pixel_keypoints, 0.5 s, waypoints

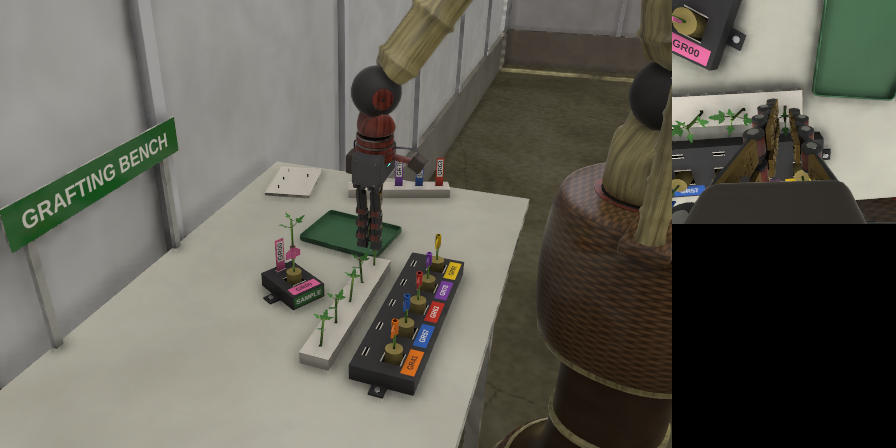R 66 22 1178, 0 85 52, 38 -48 79, 12. Base. Camera 669, -1 -88 -48

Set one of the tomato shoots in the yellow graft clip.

R536431501533521505536513497 B500500500
